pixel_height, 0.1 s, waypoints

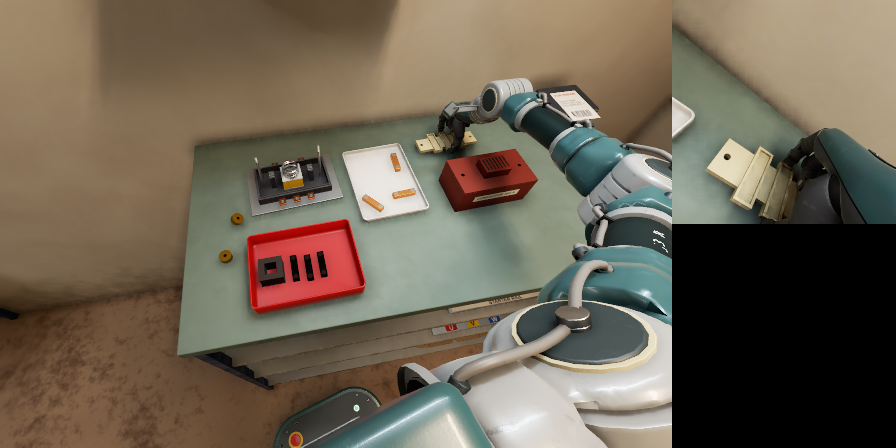R 295 582 637, -1 100 -1, -22 0 98, 37, tips 15 12 125, 16 84 126, 7 44 71, -10 40 63, -21 39 57. Base. Head -24 57. Camera 605, 0 84 54, 100 0 0

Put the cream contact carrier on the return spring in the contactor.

R446133044500499500485t502530494i502471494m500500496r500500498l501501498 B500500500 E502498
